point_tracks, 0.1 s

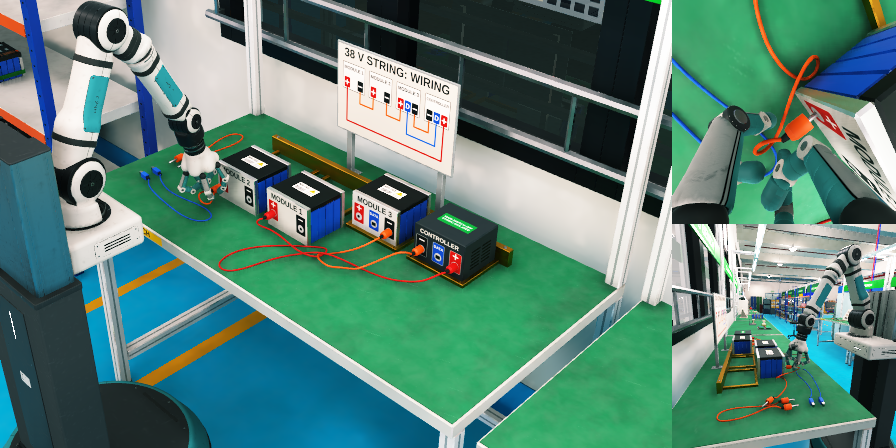R -355 -97 2610, 17 71 68, 71 39 -58, 37, tips 0 -27 147, -18 8 92, 15 22 146, -15 21 147, -26 -8 108. Base. Camera 1394, 1 -84 -54
0: (197.4, 156.3, 2.528)
1: (202.6, 184.9, 2.627)
2: (215.5, 192.4, 2.593)
3: (0.000, -0.027, 0.147)
4: (-0.018, 0.008, 0.092)
5: (0.015, 0.022, 0.146)
6: (-0.015, 0.021, 0.147)
7: (-0.026, -0.008, 0.108)
base: (0.000, 0.000, 0.000)

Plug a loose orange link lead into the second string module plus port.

0: (197.4, 156.3, 2.528)
1: (202.9, 185.0, 2.626)
2: (215.4, 192.2, 2.594)
3: (0.000, -0.024, 0.148)
5: (0.015, 0.020, 0.146)
6: (-0.014, 0.020, 0.147)
7: (-0.026, -0.008, 0.109)
